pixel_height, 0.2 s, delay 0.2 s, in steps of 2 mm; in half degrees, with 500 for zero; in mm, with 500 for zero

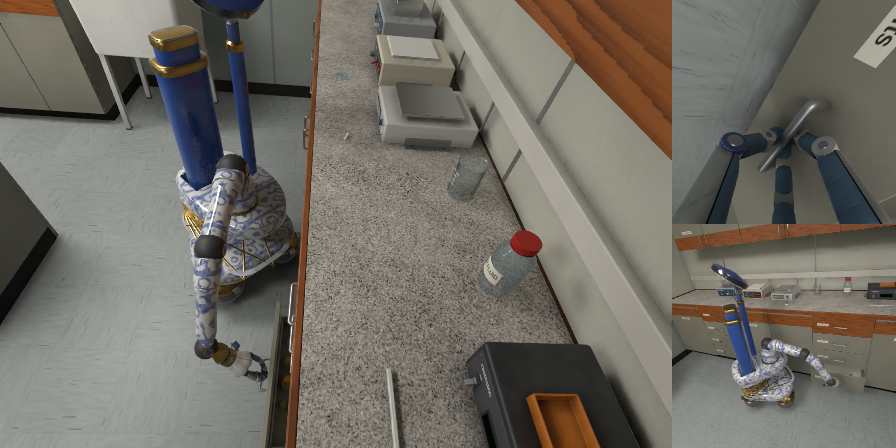R -152 1343 432, 69 72 -9, 72 -69 2, 0, tips 0 -8 145, 3 3 146, -7 3 146. Camera 1402, 6 75 66, 100 -8 0

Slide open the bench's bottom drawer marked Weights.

R236373030496503504538t500524483i467480467m533481469
